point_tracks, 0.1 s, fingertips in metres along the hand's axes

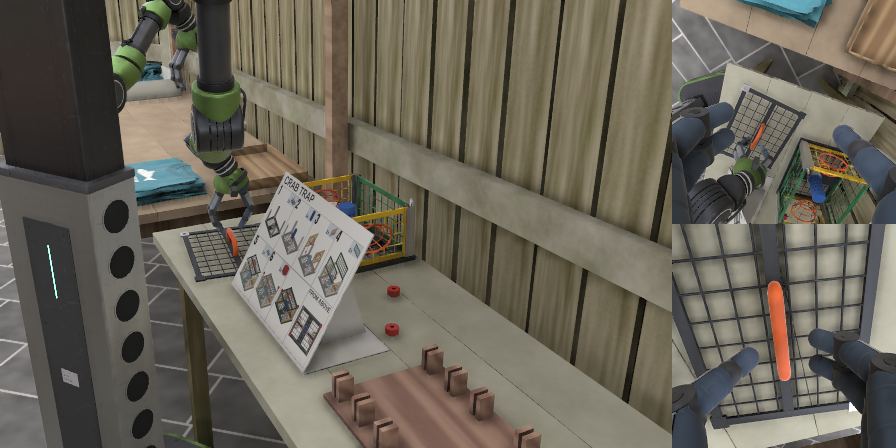R -275 0 1907, -6 93 36, -95 5 -31, 39, tips 0 -29 145, 12 28 147, -12 27 147. L -384 -393 2004, 1 92 38, 76 -25 60, 79, tips 0 49 146, 12 -48 147, -12 -48 147. Base. Camera 1582, 0 -92 -38
0: (230.4, 178.9, 1.864)
1: (241.0, 222.2, 1.916)
2: (218.4, 223.4, 1.897)
3 thumb: (0.000, -0.029, 0.145)
4 index: (0.012, 0.028, 0.147)
5 middle: (-0.012, 0.027, 0.147)
10: (191.2, 34.9, 1.958)
11: (210.4, 77.2, 2.033)
12: (178.7, 82.1, 1.974)
13 thumb: (0.000, 0.049, 0.146)
14 index: (0.012, -0.048, 0.147)
15 middle: (-0.012, -0.048, 0.147)
base: (0.000, 0.000, 0.000)

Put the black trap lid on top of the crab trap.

0: (230.8, 182.0, 1.866)
1: (240.4, 225.2, 1.918)
2: (219.9, 226.3, 1.901)
3 thumb: (0.000, -0.025, 0.145)
4 index: (0.012, 0.023, 0.147)
5 middle: (-0.012, 0.024, 0.147)
10: (191.2, 34.9, 1.958)
11: (210.4, 77.3, 2.034)
12: (178.6, 82.1, 1.974)
